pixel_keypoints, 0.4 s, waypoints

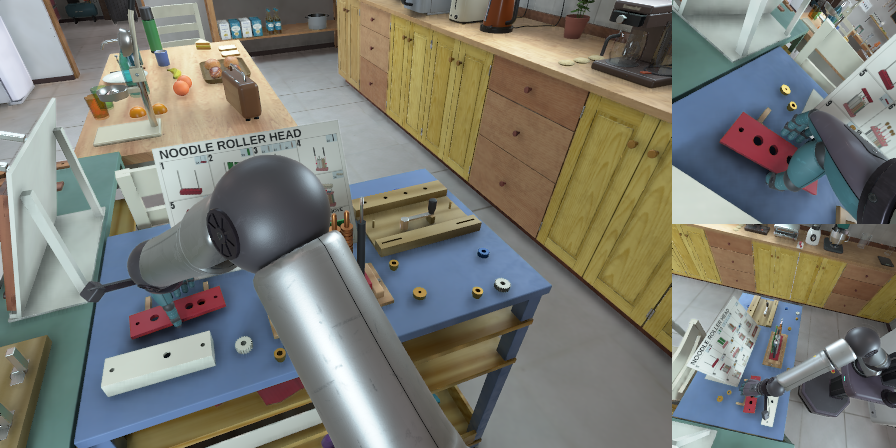R -327 167 800, 3 79 61, -43 -54 72, 63, tips 15 7 125, 21 84 125, 4 86 125, -12 87 122, -28 83 109. Base. Camera 645, -3 -79 -61

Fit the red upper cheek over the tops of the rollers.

R321562507342644512337608500t500505500i500492500m500492500r500491500l501492500 B500499500
